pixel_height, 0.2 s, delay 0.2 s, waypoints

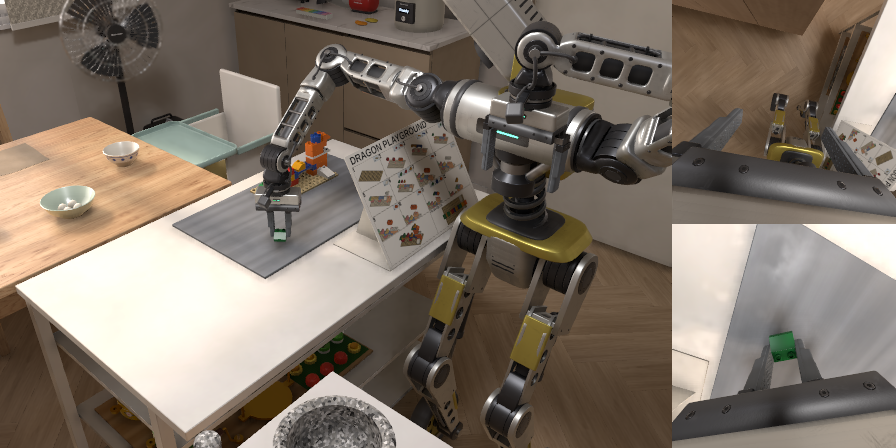R -156 882 1419, 0 100 0, -100 0 8, 30. L 295 478 943, 0 100 0, -72 0 69, 110. Base. Camera 924, -1 52 85, 100 1 0

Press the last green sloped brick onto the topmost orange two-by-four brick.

R287202071499518499470 L518171446 B499500500
